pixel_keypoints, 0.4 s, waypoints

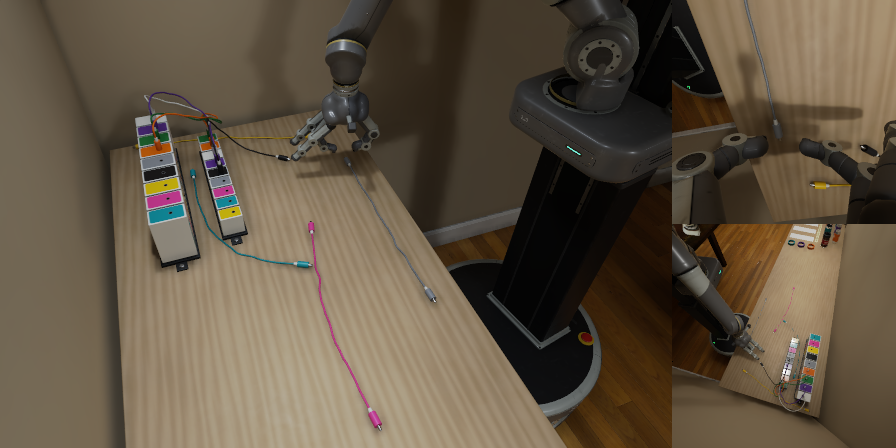R 21 -190 1277, -1 67 75, -99 7 -7, 36, tips 0 -31 158, 30 125 157, 0 29 160, -30 125 157. Base. Camera 813, 0 -71 -70

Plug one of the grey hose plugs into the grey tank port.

R512335515523392514499394514t500499500i500500500m500500500r500499501 B500500500
